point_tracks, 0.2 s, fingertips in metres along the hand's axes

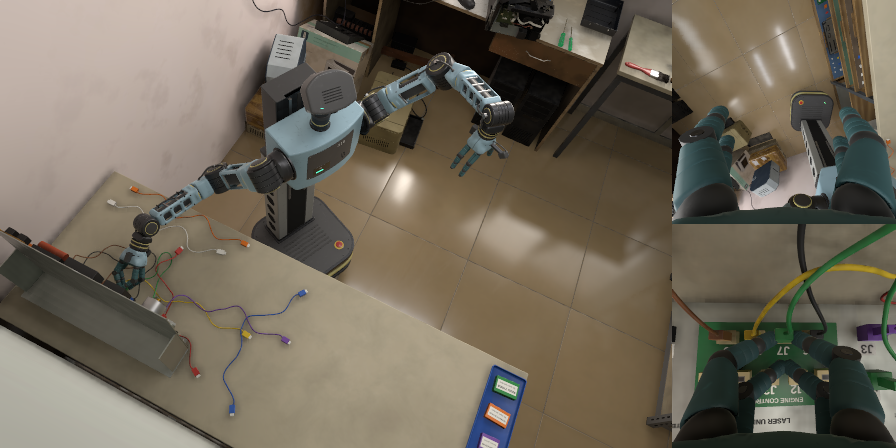R -719 208 1679, -37 93 7, 92 37 -11, 10, tips 19 -13 129, 19 14 130, -19 5 130, -19 -4 130. L 435 -208 1581, -9 46 89, -77 53 -35, 112, tips 19 66 131, 19 -66 131, -19 -66 131, -19 66 131. Base. Camera 1730, 8 -46 -89
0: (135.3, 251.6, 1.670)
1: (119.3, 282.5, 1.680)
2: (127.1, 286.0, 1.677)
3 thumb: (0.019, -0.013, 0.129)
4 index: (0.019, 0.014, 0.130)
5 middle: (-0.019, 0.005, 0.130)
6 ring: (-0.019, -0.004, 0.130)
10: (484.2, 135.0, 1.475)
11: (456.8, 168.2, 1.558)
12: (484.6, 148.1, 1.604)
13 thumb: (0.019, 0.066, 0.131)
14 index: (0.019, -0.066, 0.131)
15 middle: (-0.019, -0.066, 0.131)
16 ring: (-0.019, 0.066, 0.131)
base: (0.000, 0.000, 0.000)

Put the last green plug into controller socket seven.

0: (135.9, 256.3, 1.683)
1: (121.2, 287.4, 1.693)
2: (126.3, 289.7, 1.691)
3 thumb: (0.019, 0.021, 0.106)
4 index: (0.019, -0.035, 0.081)
5 middle: (-0.019, -0.040, 0.080)
6 ring: (-0.019, 0.041, 0.078)
10: (484.2, 134.9, 1.475)
11: (456.8, 168.1, 1.558)
12: (484.6, 147.9, 1.604)
